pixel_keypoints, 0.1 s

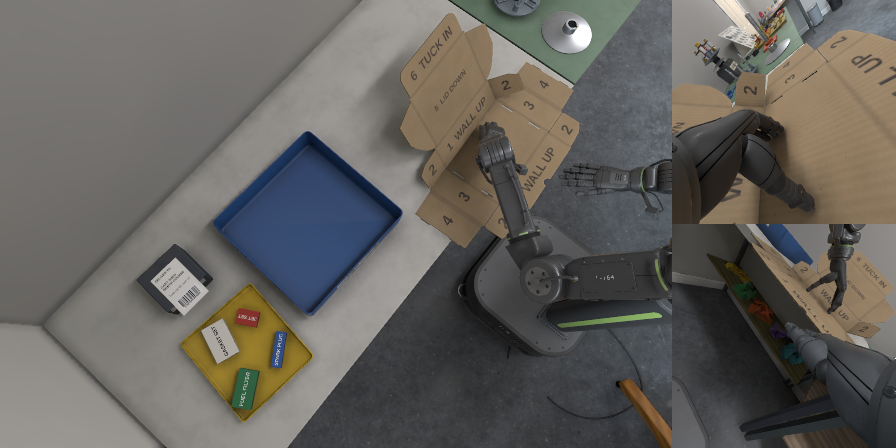R 683 -86 1263, -11 23 97, -95 -32 -3, 25, tips 47 87 63, 23 120 82, 4 129 86, -15 122 82, -34 103 71. L 401 -199 1233, -1 23 97, -33 92 -22, 81, tips 13 11 103, 18 -89 104, 3 -90 105, -10 -90 102, -23 -87 86. Base. Camera 1986, 1 -26 -96

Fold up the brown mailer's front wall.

R772421502751448502733439502t500500500r500499500l500500500 L665360509644412508653367507t499494501i500500500m499498501l500499499 B500500500
